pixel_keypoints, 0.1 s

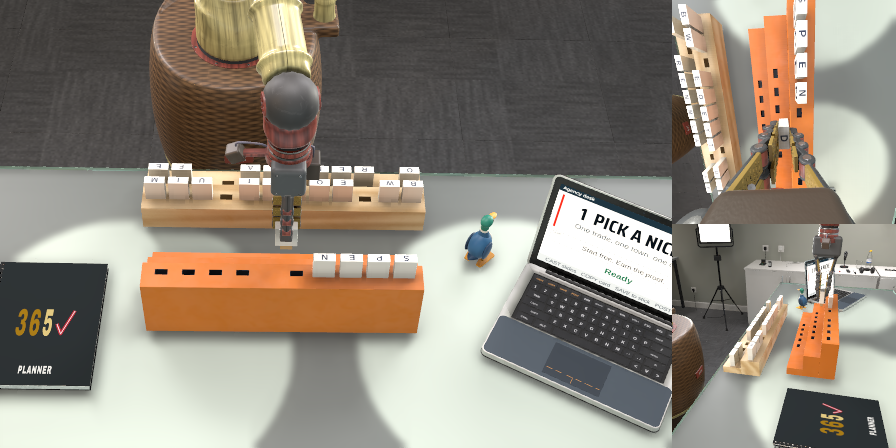R -79 3 1788, -6 63 77, 2 77 -63, 15. Camera 1590, 4 -64 -77

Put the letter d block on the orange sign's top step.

R461452495459516494459536496
